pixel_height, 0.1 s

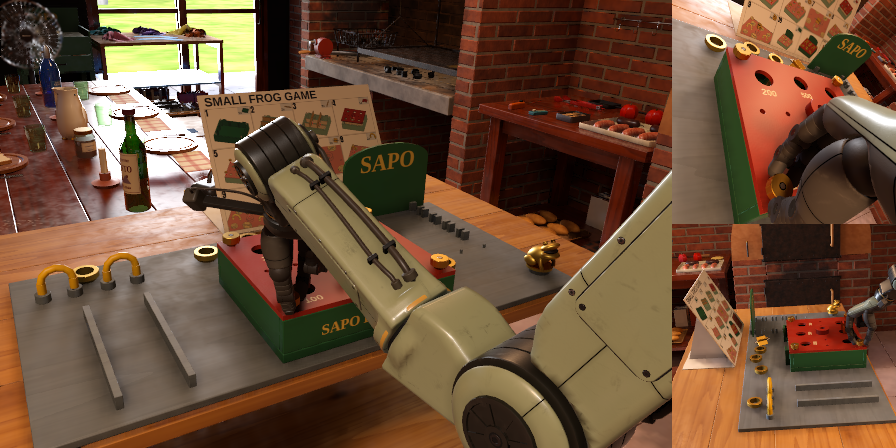R -51 413 715, 0 100 0, 18 0 98, 17, tips 15 38 148, 31 73 150, 8 75 149, -13 49 72. Base. Camera 522, 1 39 92, 100 -3 0

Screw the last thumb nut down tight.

R289293111500518500484t510530489i497486495m500486494r500501497 B500500500
